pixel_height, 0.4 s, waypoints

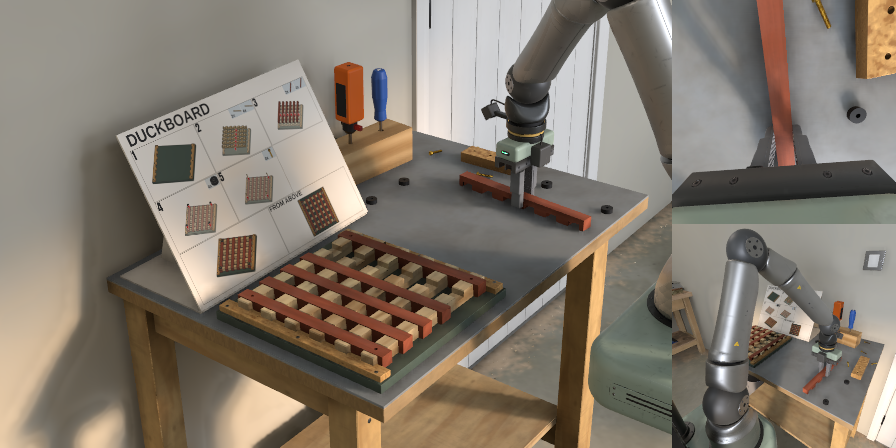R 308 880 1770, 0 100 0, 72 0 69, 21. Base. Camera 897, -2 46 89, 100 4 0

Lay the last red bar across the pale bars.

R517177063500499500479
